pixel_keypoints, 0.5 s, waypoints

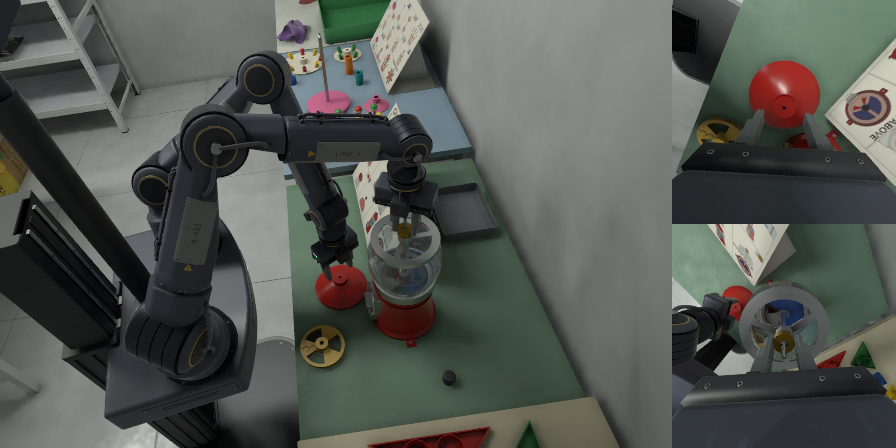R 141 5 917, 10 65 75, 91 24 -33, 29. L 7 117 1171, 10 66 75, 81 -49 32, 56. Base. Camera 1050, -10 -65 -75

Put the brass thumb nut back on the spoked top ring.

R570441504556493510580513496 L497522500 B500500500
